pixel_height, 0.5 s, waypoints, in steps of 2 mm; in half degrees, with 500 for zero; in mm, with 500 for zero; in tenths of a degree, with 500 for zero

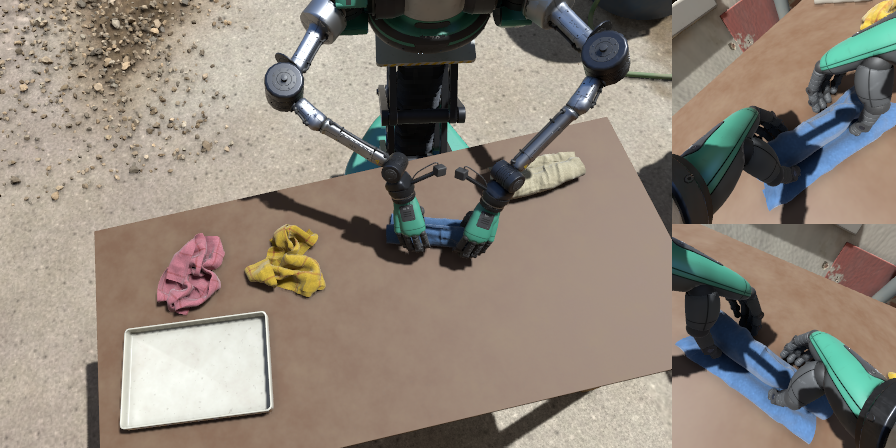R 136 1324 581, 28 96 8, 6 7 -100, 54, tips 15 13 125, 21 81 125, 4 81 126, -12 82 122, -28 84 110. L 232 1326 567, -22 96 15, 29 -8 95, 57, tips 15 -11 125, 21 -83 125, 4 -83 125, -13 -83 122, -27 -85 109. Base. Camera 2154, -6 91 42, 100 7 0

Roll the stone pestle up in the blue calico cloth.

R433232414500500500501t500500500i500500500m500500500r500500500l500500500 L471236413500500500501t500500500i500500500m500500500r500500500 B500500500
